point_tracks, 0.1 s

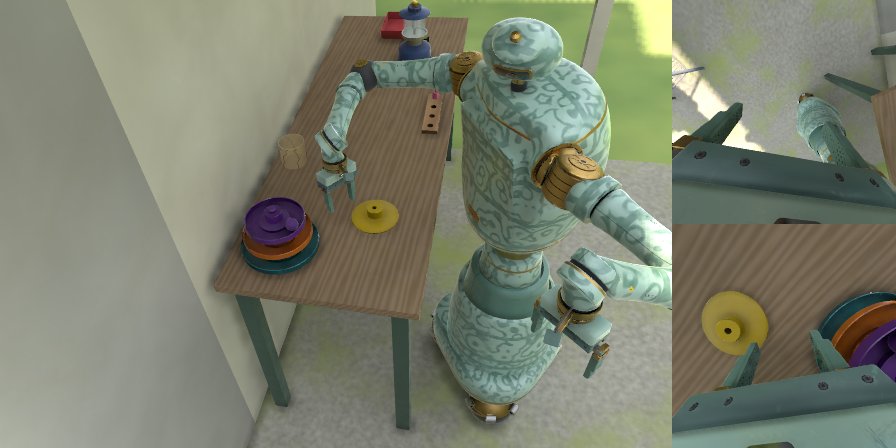R 15 -66 1641, 13 77 63, -77 48 -42, 70. L 415 227 1026, 10 70 71, -56 -55 62, 110. Base. Camera 1246, -10 -70 -71
0: (334.8, 166.7, 1.565)
1: (351.9, 193.6, 1.660)
2: (328.3, 207.7, 1.622)
10: (575.2, 308.2, 0.941)
11: (533.9, 323.1, 1.066)
12: (591.4, 372.0, 0.986)
base: (0.000, 0.000, 0.000)

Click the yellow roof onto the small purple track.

0: (348.9, 162.5, 1.596)
1: (367.9, 191.0, 1.680)
2: (343.5, 203.8, 1.648)
10: (575.2, 308.2, 0.941)
11: (533.9, 323.2, 1.066)
12: (591.4, 372.1, 0.986)
